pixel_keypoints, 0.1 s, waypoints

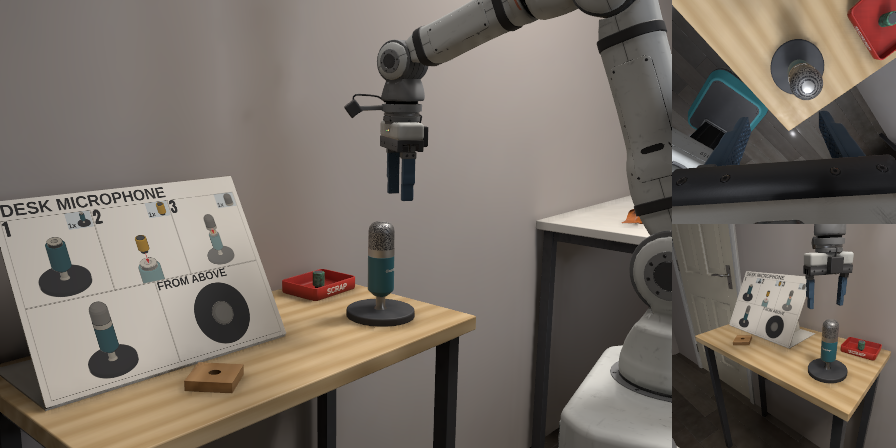R 114 -60 1293, -1 98 20, -21 -19 96, 74. Camera 1236, 0 -98 -19

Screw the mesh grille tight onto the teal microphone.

R576326482583434481567425482
